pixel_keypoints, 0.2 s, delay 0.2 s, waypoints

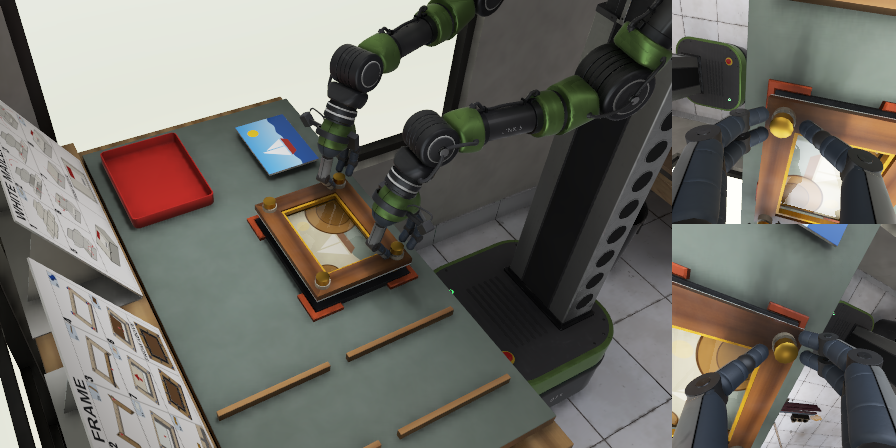R 4 -98 1403, 2 62 79, 54 -67 51, 31, tips 0 -25 146, 12 23 146, -12 23 147. L 111 39 1273, 7 65 76, -83 46 -32, 31, tips 0 25 146, 12 -24 147, -12 -23 147. Base. Camera 1886, 5 -70 -71

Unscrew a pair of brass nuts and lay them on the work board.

R500363500496434502506417497t500506500i500490500m500490500 L560466500552538502567524498t500493499i500505500m500505500 B500500500
